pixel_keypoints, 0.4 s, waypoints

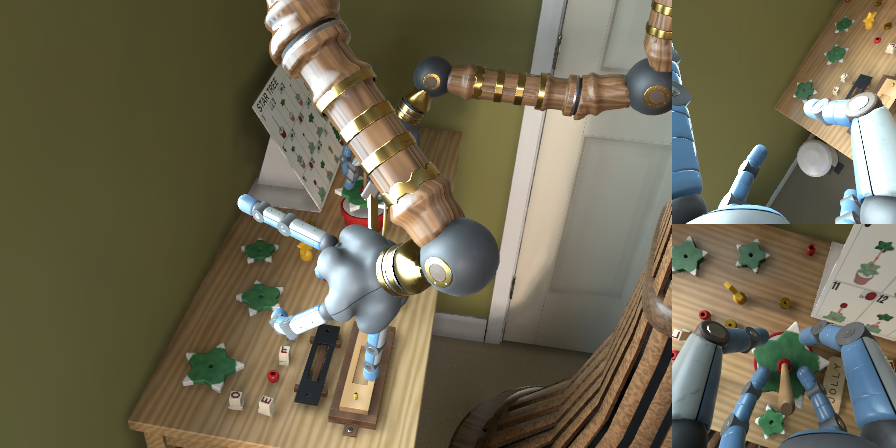R 54 -97 1626, -51 71 49, 55 -17 82, 59, tips 0 -39 179, 39 0 179, 0 40 179, -40 0 179. L -42 92 990, -61 20 77, 56 -57 60, 75, tips 0 47 179, 145 0 158, 0 -47 179, -145 0 159. Base. Camera 1034, 0 -80 -60

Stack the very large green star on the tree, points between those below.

R553364495515429497531424494t500503500i497500500m500495500r504500499 L519572501483563500443625502t500500500i501500499m500500500r498500499 B500500500
